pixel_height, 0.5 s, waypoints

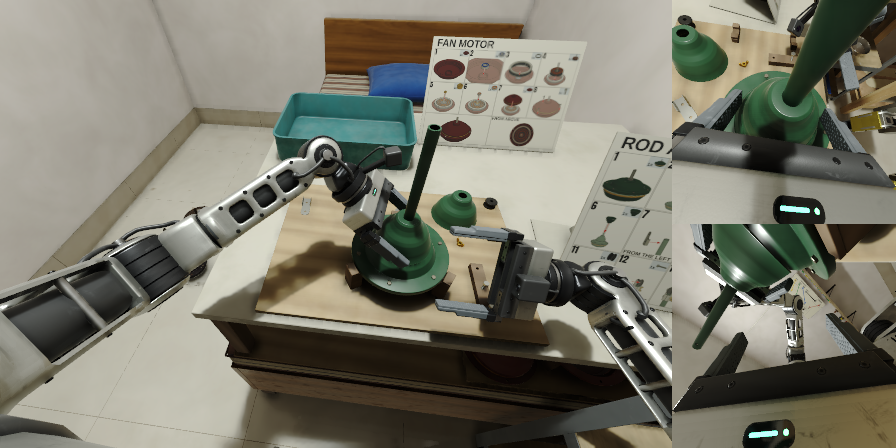R 175 362 225, -99 -3 13, -10 82 -56, 110. L 126 395 320, 73 64 -22, -29 0 -96, 110. Base. Head 8 49. Camera 513, 0 75 66, 100 0 0

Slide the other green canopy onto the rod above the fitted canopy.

R449219173517496456501 L372205173 B500500500 E499500
